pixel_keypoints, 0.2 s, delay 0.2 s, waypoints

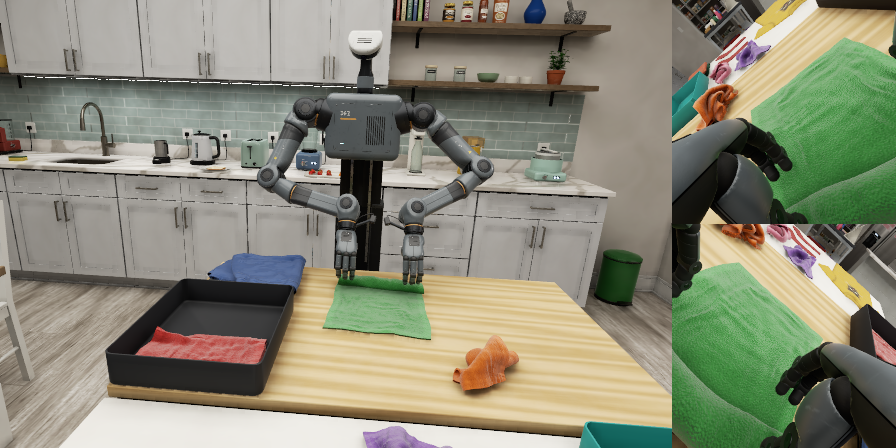R 44 158 1395, -3 93 36, -8 36 -93, 45, tips 16 16 124, 26 77 125, 6 78 125, -15 77 121. L 234 170 1368, -1 94 35, 7 -34 94, 45, tips 16 -16 123, 26 -77 124, 6 -77 125, -15 -77 121. Base. Camera 1388, 3 -96 -28

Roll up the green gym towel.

R514513525512558518512569510t500500500i500500500m500500500r500499500 L571519526568565518571577510t500500500i500501500m500501500r500500500 B500500500
